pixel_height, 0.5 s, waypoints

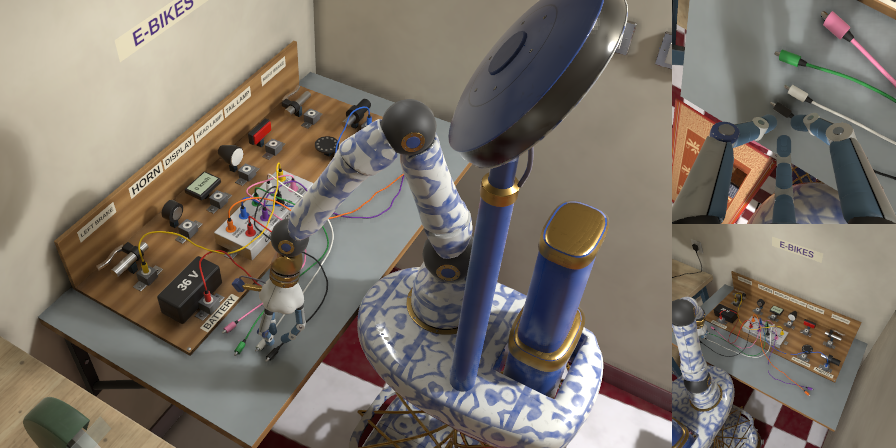R -142 1330 957, -16 96 -22, 57 27 78, 20, tips 0 -18 146, 15 9 146, -16 9 146. Base. Camera 1387, -1 72 69, 100 1 0

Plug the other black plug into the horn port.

R274346021500501500501t500501500i500500500m500500500 B500500500
